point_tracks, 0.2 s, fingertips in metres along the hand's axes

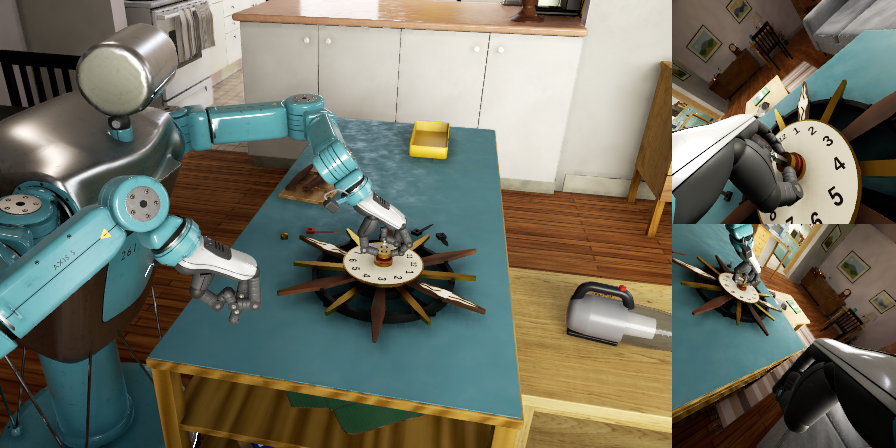R -145 131 805, -1 89 46, 97 -9 21, 0, tips 21 44 80, 17 48 125, 6 43 74. L 97 66 1158, -2 88 47, -100 -4 4, 11, tips 18 -29 107, 18 -64 108, 7 -45 63. Base. Camera 655, 1 -88 -47
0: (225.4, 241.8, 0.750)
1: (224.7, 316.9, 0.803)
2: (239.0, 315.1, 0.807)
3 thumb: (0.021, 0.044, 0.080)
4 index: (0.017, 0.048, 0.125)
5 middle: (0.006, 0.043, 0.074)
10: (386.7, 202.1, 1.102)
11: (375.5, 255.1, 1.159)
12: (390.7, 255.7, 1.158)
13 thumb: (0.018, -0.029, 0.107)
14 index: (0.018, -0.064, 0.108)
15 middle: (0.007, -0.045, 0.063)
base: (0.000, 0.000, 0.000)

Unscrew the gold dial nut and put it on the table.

0: (225.4, 241.9, 0.750)
1: (224.7, 317.0, 0.803)
2: (239.0, 315.2, 0.807)
3 thumb: (0.022, 0.045, 0.081)
5 middle: (0.006, 0.044, 0.074)
10: (385.7, 201.8, 1.103)
11: (378.4, 256.3, 1.155)
12: (386.9, 254.0, 1.163)
13 thumb: (0.018, -0.034, 0.104)
14 index: (0.019, -0.054, 0.104)
15 middle: (0.007, -0.045, 0.062)
